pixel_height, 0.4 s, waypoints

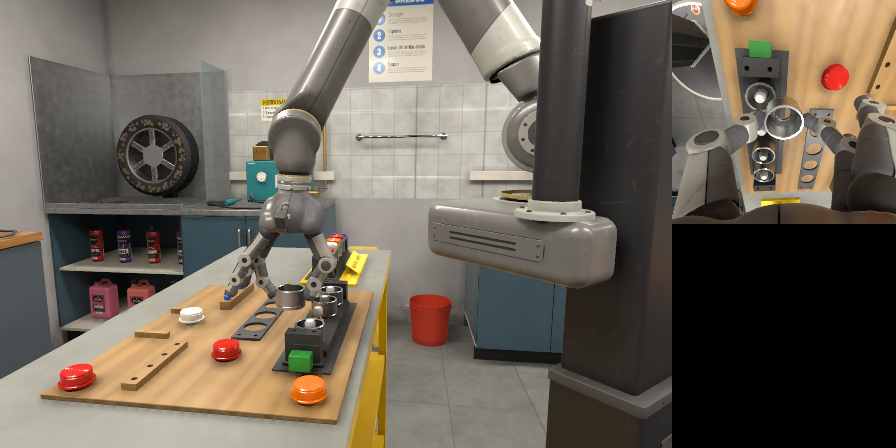R -84 240 809, -6 100 0, -98 -6 17, 47, tips 0 -37 175, 30 99 175, 0 34 178, -30 99 174. Base. Camera 369, 0 15 99, 100 1 0

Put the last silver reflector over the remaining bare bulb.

R316285118500500499485t500511497i500497501m500482496r500496502 B500500500
